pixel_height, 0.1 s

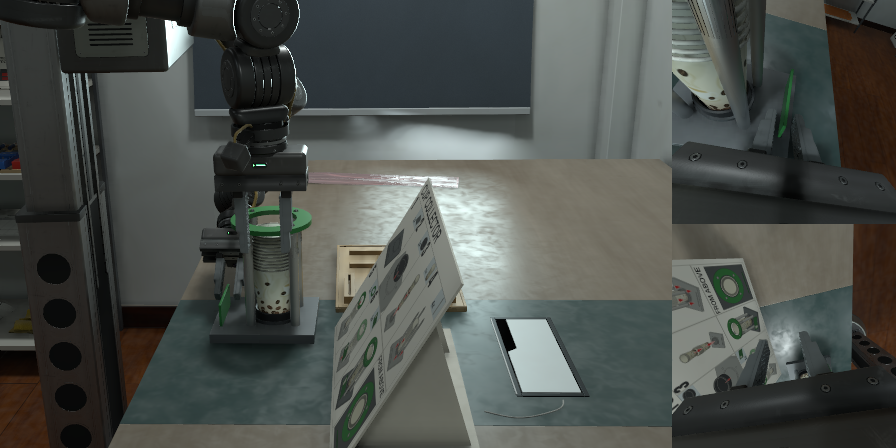R -93 364 983, 0 100 0, -100 0 3, 40. L -194 580 1323, -3 58 -82, -100 0 4, 22. Base. Camera 625, 0 33 94, 100 1 0

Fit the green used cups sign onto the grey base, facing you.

R264241261 L228280058 B500500500
